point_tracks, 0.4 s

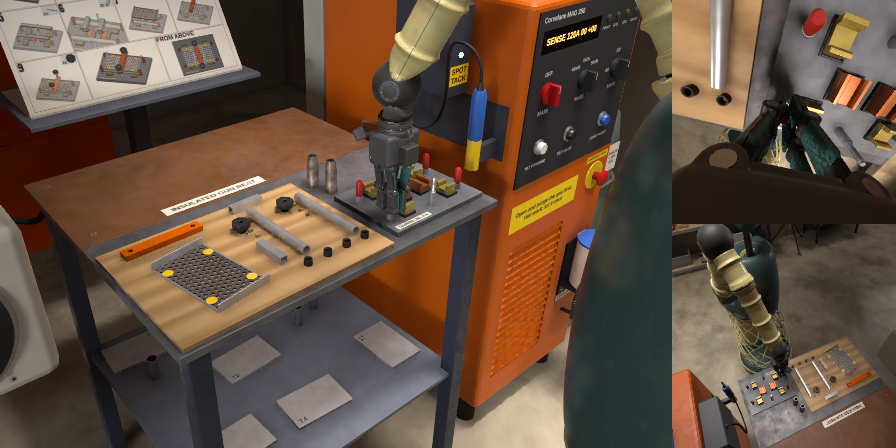R 107 -45 1229, 0 86 51, 77 -33 55, 7. Camera 646, -1 -86 -52
0: (393.0, 142.4, 1.167)
1: (385.1, 202.0, 1.221)
2: (395.3, 197.6, 1.236)

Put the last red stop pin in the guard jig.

0: (393.2, 143.4, 1.168)
1: (382.7, 204.1, 1.218)
2: (398.2, 197.4, 1.241)
